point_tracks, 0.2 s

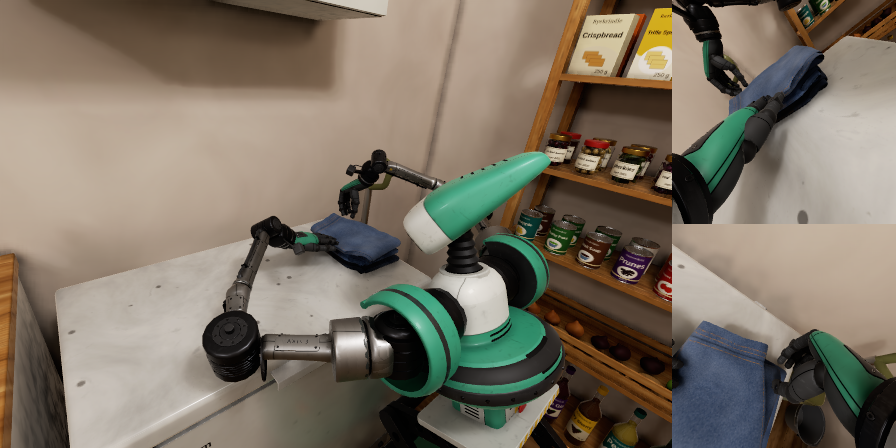R 44 -38 1169, -6 95 30, -64 -27 71, 25, tips 15 27 124, 21 67 126, 4 68 126, -12 67 121, -28 70 109. L -72 121 1010, 11 79 60, -71 49 -51, 30, tips 56 -104 74, 27 -143 97, 4 -153 102, -18 -145 97, -39 -121 88. Base. Camera 1420, 8 -90 -44
0: (350.1, 178.5, 1.132)
1: (351.8, 213.8, 1.152)
2: (343.2, 210.6, 1.185)
3: (0.015, 0.027, 0.124)
4: (0.021, 0.067, 0.126)
5: (0.004, 0.068, 0.126)
6: (-0.012, 0.067, 0.121)
7: (-0.028, 0.070, 0.109)
10: (304.9, 232.3, 0.937)
11: (305.4, 267.2, 0.997)
12: (317.5, 258.2, 1.022)
13: (0.056, -0.104, 0.074)
14: (0.027, -0.143, 0.097)
15: (0.004, -0.153, 0.102)
16: (-0.018, -0.145, 0.097)
17: (-0.039, -0.121, 0.088)
base: (0.000, 0.000, 0.000)

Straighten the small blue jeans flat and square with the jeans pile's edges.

0: (349.9, 179.0, 1.133)
1: (351.4, 214.3, 1.154)
2: (342.8, 210.9, 1.186)
3: (0.015, 0.026, 0.124)
5: (0.004, 0.067, 0.126)
10: (305.2, 233.0, 0.940)
11: (307.1, 266.8, 1.002)
12: (315.5, 260.6, 1.020)
13: (0.055, -0.104, 0.074)
14: (0.028, -0.142, 0.098)
15: (0.005, -0.146, 0.110)
17: (-0.040, -0.123, 0.085)
